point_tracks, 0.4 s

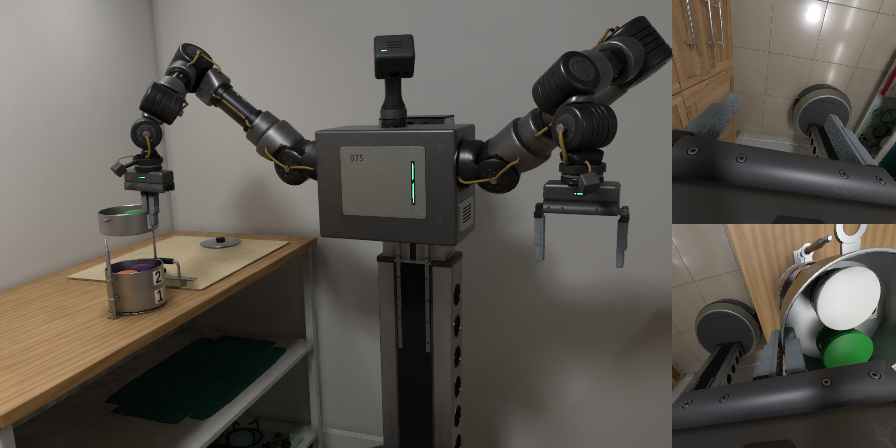R -444 -10 1554, -1 97 23, -93 -9 36, 5. L 394 52 1047, 4 98 21, -89 -5 45, 110. Base. Camera 1368, -4 -98 -21
0: (147.6, 169.4, 1.527)
1: (154.8, 219.3, 1.550)
2: (146.0, 218.4, 1.559)
10: (580.8, 181.9, 1.022)
11: (536.8, 252.2, 1.076)
12: (622.0, 258.3, 1.018)
base: (0.000, 0.000, 0.000)

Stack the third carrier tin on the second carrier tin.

0: (149.5, 185.7, 1.535)
1: (155.4, 235.1, 1.559)
2: (148.5, 234.2, 1.566)
10: (580.6, 181.8, 1.022)
11: (536.7, 252.1, 1.076)
12: (621.8, 258.2, 1.018)
